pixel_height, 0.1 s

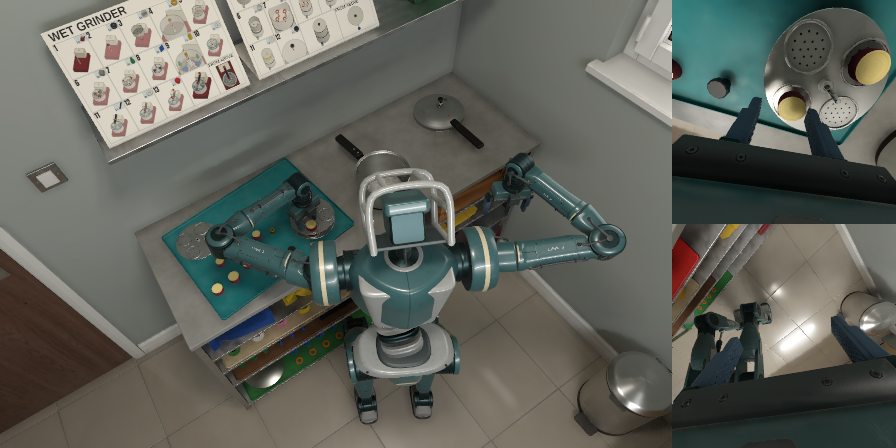R 448 1305 922, 0 100 0, 100 0 7, 110. L -201 1411 976, 0 100 0, 69 0 72, 54. Base. Camera 1498, -6 82 56, 100 7 0

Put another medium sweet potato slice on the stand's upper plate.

R503208194 L294226100 B500500500
